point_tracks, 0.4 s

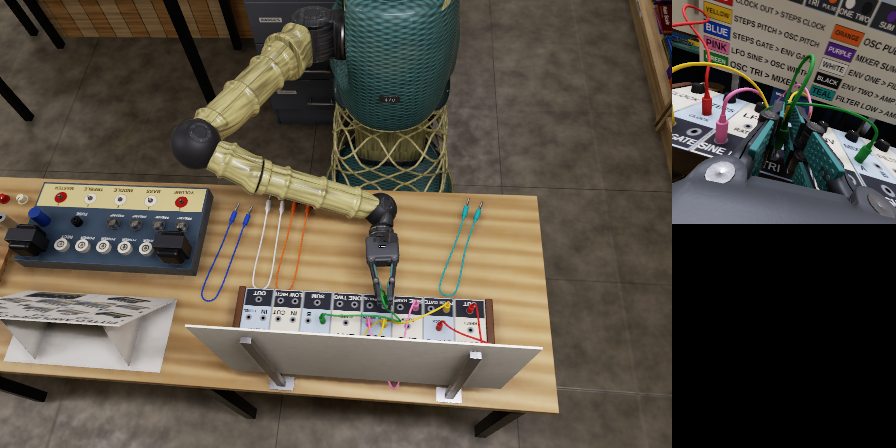R 117 173 1278, 1 91 -41, -100 4 7, 12. Base. Camera 2160, -7 -46 -88
0: (381.2, 248.6, 1.327)
1: (390.3, 295.0, 1.277)
2: (377.0, 295.5, 1.279)
base: (0.000, 0.000, 0.000)

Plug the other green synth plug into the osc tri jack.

0: (381.4, 248.7, 1.334)
1: (388.0, 294.5, 1.280)
2: (379.6, 294.8, 1.281)
